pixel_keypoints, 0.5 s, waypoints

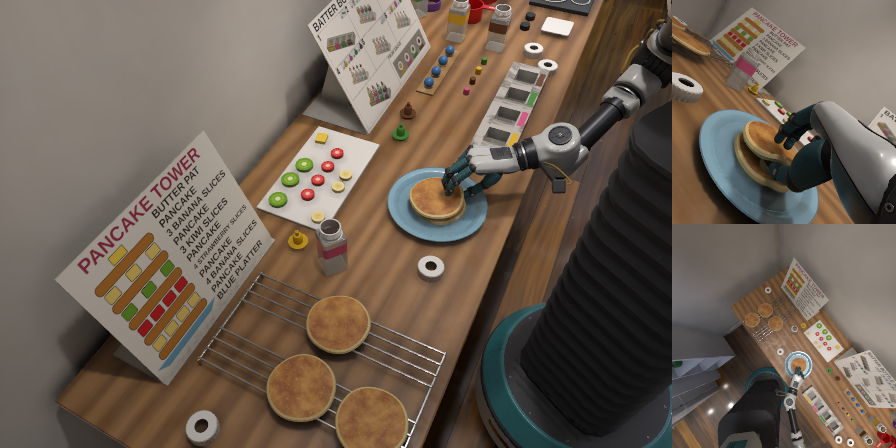R 258 -70 1141, -53 55 64, -84 -30 -45, 25, tips 15 27 124, 24 67 125, 6 67 126, -10 40 66, -21 39 60. Base. Camera 1760, -4 -63 -77

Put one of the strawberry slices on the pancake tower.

R680369468646432470627419467t500500500i499500500m500500500r500500500l500500500 B500500500
